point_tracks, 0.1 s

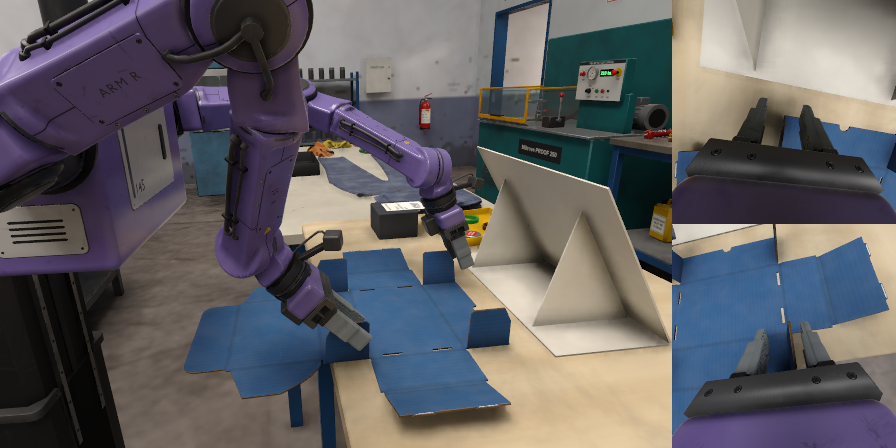R 32 160 654, 72 62 30, 13 30 -94, 46. L 262 69 903, 40 85 33, 13 30 -94, 46. Base. Camera 413, -4 -95 -31
0: (296.7, 282.3, 0.619)
1: (352.1, 317.0, 0.685)
2: (359.6, 340.0, 0.623)
10: (441.1, 206.4, 0.863)
11: (465.8, 261.8, 0.872)
12: (453.1, 250.0, 0.934)
base: (0.000, 0.000, 0.000)

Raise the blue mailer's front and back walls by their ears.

0: (290.3, 293.7, 0.623)
1: (346.9, 325.9, 0.690)
2: (353.8, 349.7, 0.628)
10: (440.0, 208.4, 0.871)
11: (464.6, 263.3, 0.879)
12: (452.0, 251.5, 0.942)
